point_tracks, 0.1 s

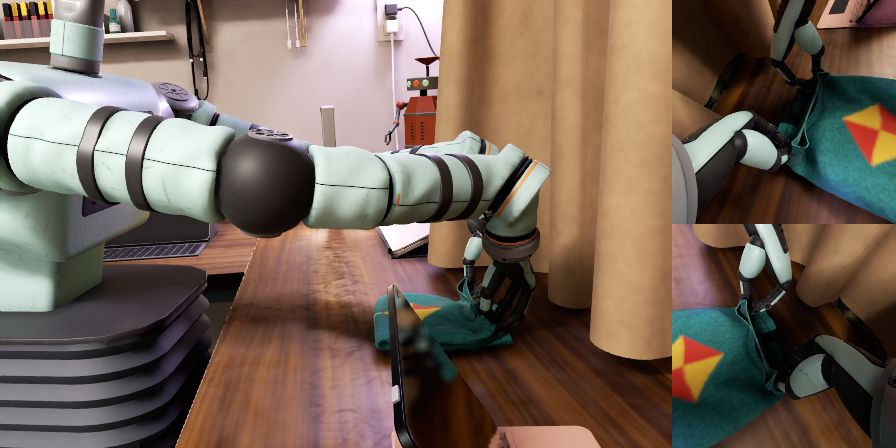R 197 128 732, -40 88 25, 82 22 53, 0, tips 14 37 102, 17 49 105, 3 47 105. L 201 101 848, -40 89 20, -74 -45 51, 0, tips 13 -41 102, 17 -47 105, 3 -43 104. Base. Camera 1074, -6 -98 -21
0: (531.6, 240.7, 0.701)
1: (481.2, 320.1, 0.727)
2: (491.6, 322.0, 0.737)
3: (0.014, 0.037, 0.102)
4: (0.017, 0.049, 0.105)
5: (0.003, 0.047, 0.105)
10: (505.3, 218.6, 0.825)
11: (462.8, 286.4, 0.853)
12: (474.2, 293.1, 0.843)
13: (0.013, -0.041, 0.102)
14: (0.017, -0.047, 0.105)
15: (0.003, -0.043, 0.104)
base: (0.000, 0.000, 0.000)

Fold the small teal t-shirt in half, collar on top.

0: (532.2, 238.8, 0.704)
1: (484.3, 319.2, 0.729)
2: (495.3, 321.0, 0.740)
3: (0.013, 0.030, 0.104)
4: (0.017, 0.050, 0.105)
5: (0.004, 0.050, 0.106)
10: (507.7, 218.8, 0.820)
11: (466.9, 287.9, 0.850)
12: (478.5, 294.4, 0.840)
13: (0.013, -0.032, 0.104)
14: (0.018, -0.047, 0.105)
15: (0.004, -0.048, 0.105)
